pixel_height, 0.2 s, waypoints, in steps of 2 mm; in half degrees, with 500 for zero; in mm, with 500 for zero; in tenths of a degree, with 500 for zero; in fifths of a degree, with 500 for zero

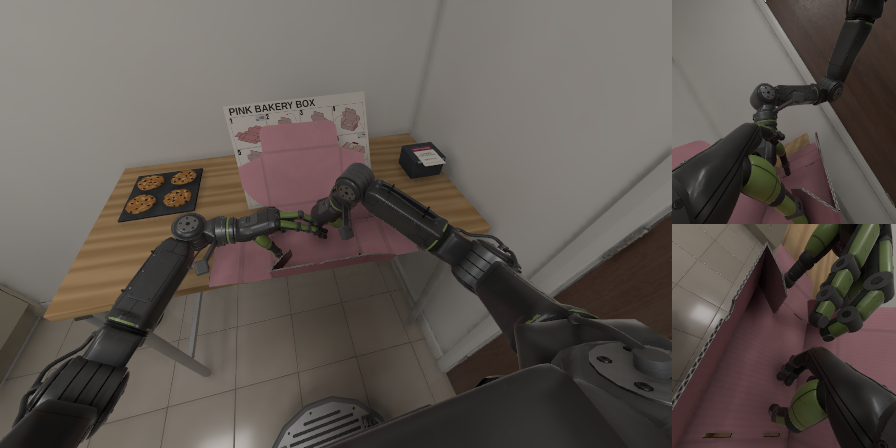R -10 535 453, 27 94 23, -96 24 15, 34, tips 15 22 124, 23 72 126, 6 71 125, -10 41 66, -22 39 60. L -93 468 367, 69 72 8, -69 69 -23, 96, tips 14 16 121, 24 -106 124, 6 -107 125, -10 -40 66, -22 -39 60. Base. Head -17 48. Camera 1421, 0 74 67, 100 0 0

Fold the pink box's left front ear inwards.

R332233440500500498504t500500500i502507500m500500500l500500500 L281238480498490501500t501500500i500500500m500499500r500500500l500500500 B501500500 E502500
